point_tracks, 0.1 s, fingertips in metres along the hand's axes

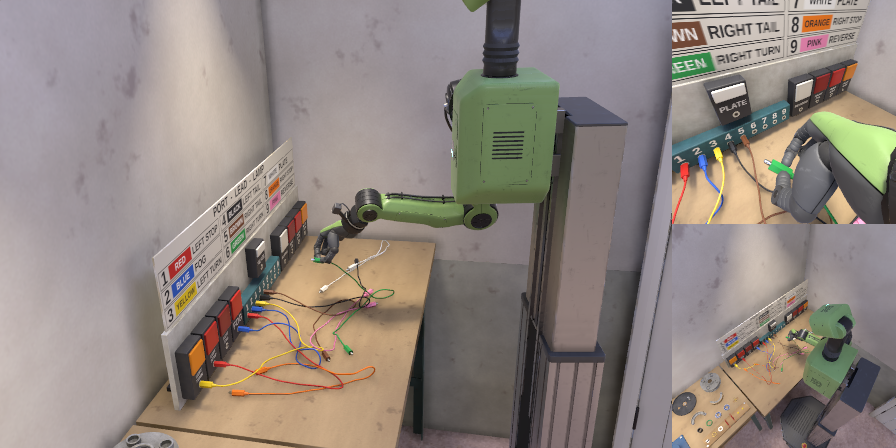R -43 106 1640, -36 93 6, -41 -22 88, 1, tips 18 34 106, 19 56 109, 6 45 62, -10 43 55. Base. Camera 877, -4 -92 -39
0: (335.2, 221.0, 1.633)
1: (320.7, 263.4, 1.631)
2: (317.6, 261.2, 1.650)
3 thumb: (0.018, 0.034, 0.106)
4 index: (0.019, 0.056, 0.109)
5 middle: (0.006, 0.045, 0.062)
6 ring: (-0.010, 0.043, 0.055)
base: (0.000, 0.000, 0.000)

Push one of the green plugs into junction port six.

0: (326.5, 228.7, 1.661)
1: (311.6, 270.1, 1.657)
2: (310.6, 268.7, 1.677)
3 thumb: (0.020, 0.045, 0.100)
4 index: (0.020, 0.047, 0.103)
5 middle: (0.006, 0.045, 0.063)
base: (0.000, 0.000, -0.001)
